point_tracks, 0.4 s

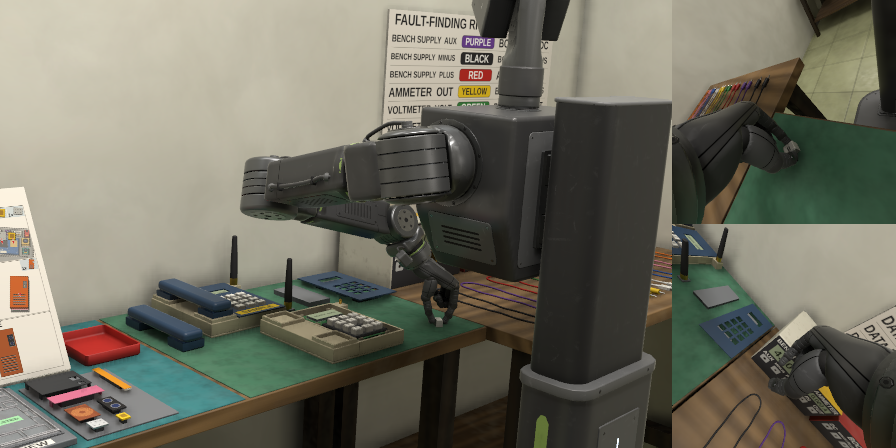R 203 -12 1833, -5 98 21, -80 -17 57, 12, tips 13 22 105, 13 57 106, 6 36 62, -8 34 56, -18 33 50. L 194 176 1669, -5 98 21, -99 -2 -13, 5, tips 13 -26 104, 13 -50 106, 6 -37 62, -8 -34 56, -18 -33 50. Base. Camera 526, 5 -98 -21
0: (438.1, 159.4, 1.808)
1: (440.2, 218.4, 1.824)
2: (426.9, 215.9, 1.842)
3: (0.013, 0.022, 0.105)
4: (0.013, 0.057, 0.106)
5: (0.006, 0.036, 0.062)
6: (-0.008, 0.034, 0.056)
7: (-0.018, 0.033, 0.050)
10: (443.2, 254.9, 1.644)
11: (432.0, 316.8, 1.668)
12: (444.9, 316.9, 1.671)
13: (0.013, -0.026, 0.104)
14: (0.013, -0.050, 0.106)
15: (0.006, -0.037, 0.062)
16: (-0.008, -0.034, 0.056)
17: (-0.018, -0.033, 0.050)
base: (0.000, 0.000, 0.000)

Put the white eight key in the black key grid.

0: (438.0, 159.4, 1.808)
1: (440.1, 218.4, 1.824)
2: (426.9, 215.9, 1.842)
4: (0.013, 0.056, 0.106)
5: (0.006, 0.036, 0.063)
10: (443.2, 254.9, 1.645)
11: (433.2, 316.8, 1.668)
12: (443.6, 316.9, 1.671)
13: (0.014, -0.031, 0.103)
14: (0.014, -0.043, 0.104)
15: (0.006, -0.037, 0.059)
16: (-0.008, -0.034, 0.054)
17: (-0.017, -0.033, 0.048)
